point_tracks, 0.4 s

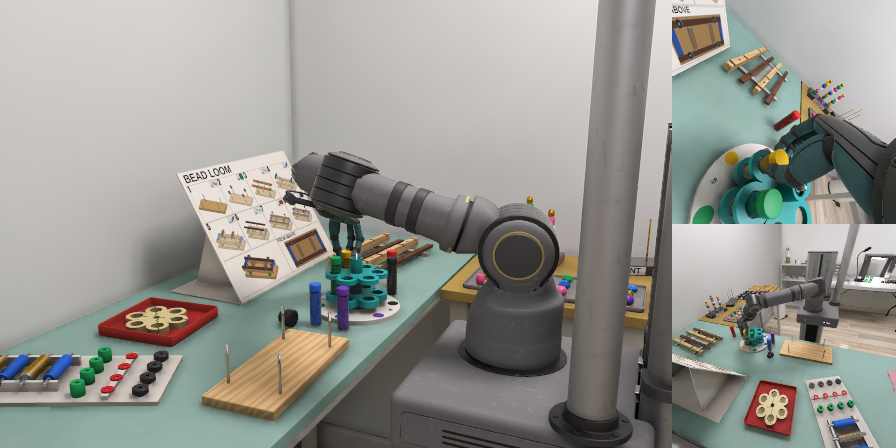R 19 62 1410, 1 97 23, 70 -17 69, 17, tips 13 25 104, 18 54 105, 3 54 105. Base. Camera 501, -1 -97 -23
0: (343.6, 196.7, 1.382)
1: (338.0, 253.6, 1.397)
2: (349.9, 250.2, 1.423)
3: (0.013, 0.025, 0.104)
4: (0.018, 0.054, 0.105)
5: (0.003, 0.054, 0.105)
base: (0.000, 0.000, 0.000)

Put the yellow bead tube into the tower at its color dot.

0: (343.8, 197.7, 1.382)
1: (340.6, 253.8, 1.403)
2: (347.6, 251.8, 1.418)
3: (0.013, 0.035, 0.101)
4: (0.017, 0.046, 0.102)
5: (0.003, 0.049, 0.104)
